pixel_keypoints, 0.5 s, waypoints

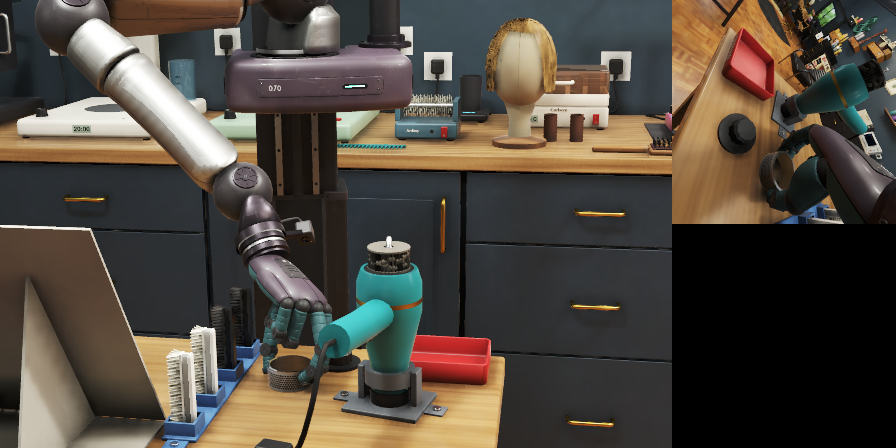R -54 175 1234, -15 99 -4, 77 9 -63, 49, tips 14 12 125, 24 76 126, 6 76 125, -10 42 56, -22 41 51. Base. Camera 497, -2 -97 -25

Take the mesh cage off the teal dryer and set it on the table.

R470549497426685504485705489t500488500i500516499m500516500r500499506l500499503 B500500500
